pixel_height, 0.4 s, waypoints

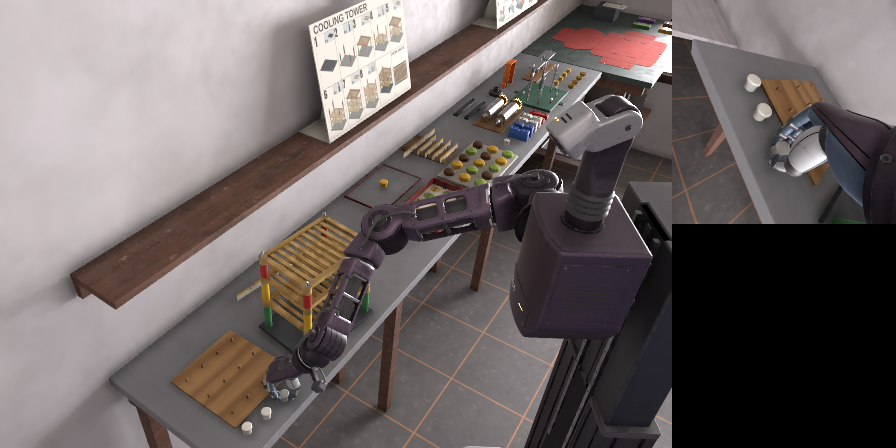R -108 1077 779, 0 100 0, -99 0 11, 14, tips 13 22 104, 20 47 106, 5 51 106, -8 34 55, -18 33 50. Base. Camera 1090, 0 61 79, 100 -1 0

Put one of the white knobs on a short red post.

R282390027500500500486t501509499i499499499m500495498r500500497l501500498 B500500500
